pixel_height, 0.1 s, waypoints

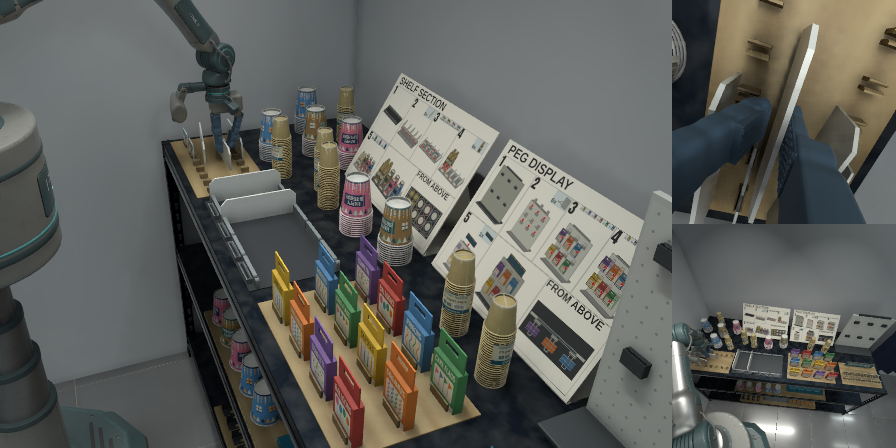R -296 706 1599, 0 100 -1, -92 -1 -40, 13. Base. Camera 746, 1 51 86, 100 -2 0

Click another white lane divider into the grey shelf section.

R221146040501500499500 B499500500
